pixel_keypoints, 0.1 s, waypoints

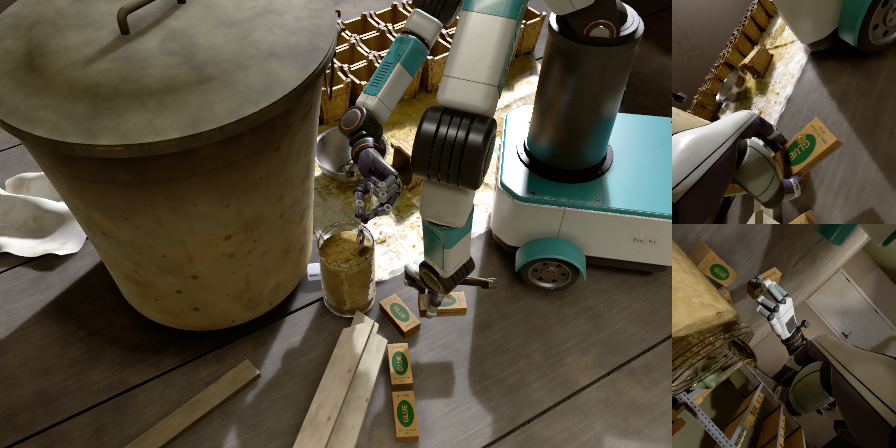R 52 -18 1313, -46 64 -61, 88 44 -20, 0, tips 15 41 121, 24 53 121, 6 55 122, -8 29 64, -17 31 56. L 182 154 1386, -8 77 63, 4 64 -77, 36, tips 15 -19 122, 24 -71 123, 6 -71 122, -8 -28 65, -16 -31 57. Camera 1204, -4 -69 -72

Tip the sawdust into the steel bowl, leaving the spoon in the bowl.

R553426501522480501531487501t501510496i499495498m499496498r500500499l501500501 L600548500591627504588603496t501490498i499508499m500504499r500500498l501500501
